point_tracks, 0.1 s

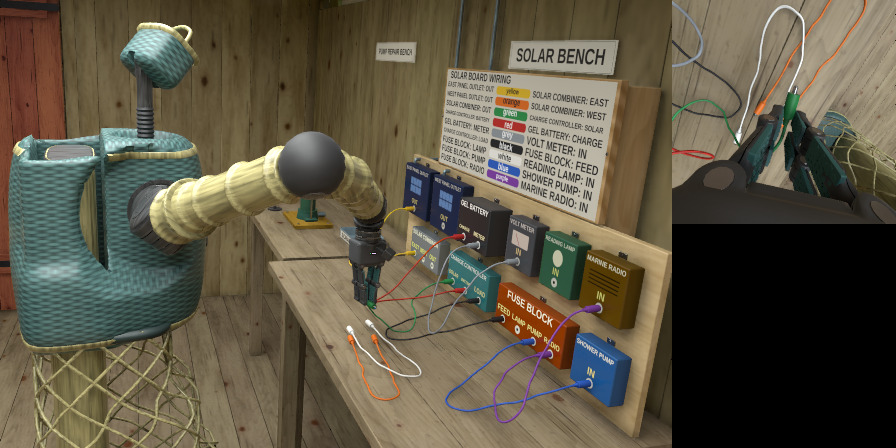R 75 180 1603, -3 97 23, -89 8 -45, 14. Base. Camera 726, 5 -97 -26
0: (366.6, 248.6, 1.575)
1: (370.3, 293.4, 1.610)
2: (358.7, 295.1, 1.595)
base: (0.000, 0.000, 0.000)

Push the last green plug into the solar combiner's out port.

0: (354.7, 240.3, 1.613)
1: (355.7, 284.5, 1.646)
2: (349.4, 285.6, 1.636)
